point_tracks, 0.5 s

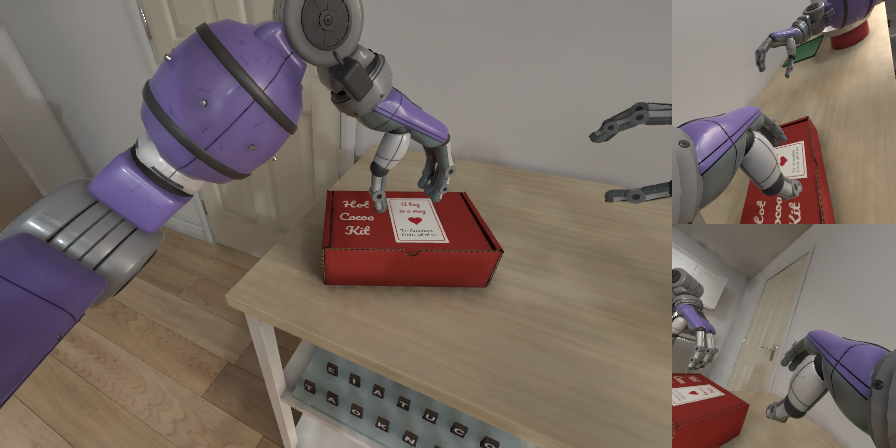R 350 -76 373, -62 15 77, -20 -98 3, 62, tips 15 8 125, 21 85 125, 4 86 125, -13 86 122. L 95 -35 382, 5 81 58, -94 23 -24, 63, tips 15 -7 124, 21 -85 125, 4 -86 125, -13 -85 122. Base. Camera 1104, 0 -80 -60
0: (779.0, 124.4, 0.281)
1: (618.2, 195.1, 0.372)
2: (603.0, 132.1, 0.374)
3: (0.015, 0.008, 0.125)
4: (0.021, 0.085, 0.125)
5: (0.004, 0.086, 0.125)
6: (-0.013, 0.086, 0.122)
10: (418.8, 98.2, 0.312)
11: (378.8, 202.5, 0.372)
12: (435.3, 189.5, 0.392)
13: (0.015, -0.007, 0.124)
14: (0.021, -0.085, 0.125)
15: (0.004, -0.086, 0.125)
16: (-0.013, -0.085, 0.122)
base: (0.000, 0.000, 0.000)

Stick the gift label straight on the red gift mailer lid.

0: (778.2, 124.6, 0.281)
1: (617.8, 195.3, 0.372)
2: (602.6, 132.2, 0.375)
3: (0.015, 0.008, 0.124)
10: (319.4, 80.2, 0.276)
11: (300.0, 201.3, 0.335)
12: (358.7, 177.1, 0.366)
13: (0.015, -0.008, 0.124)
14: (0.021, -0.084, 0.125)
15: (0.004, -0.087, 0.125)
16: (-0.013, -0.086, 0.122)
